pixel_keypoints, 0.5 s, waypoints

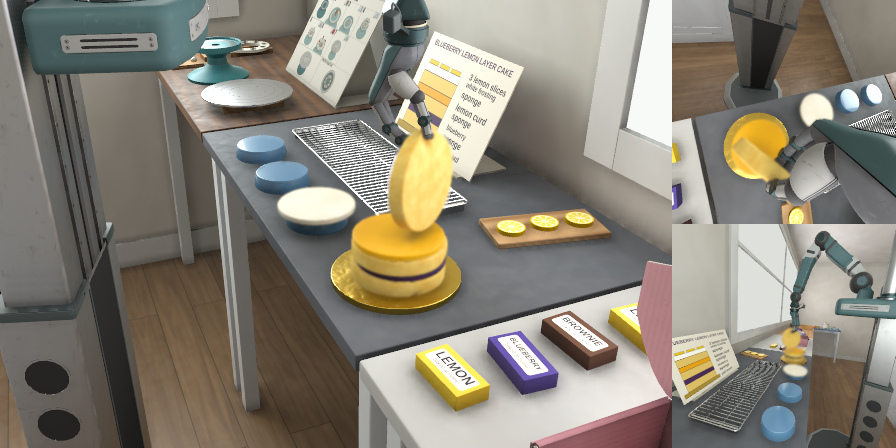R 119 -129 1053, 49 87 4, -62 32 72, 18, tips 15 28 125, 21 60 126, 4 62 126. Camera 1469, -1 -89 -46

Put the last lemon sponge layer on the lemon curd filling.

R556273460600380453584393454t500502499i500498500m500499499
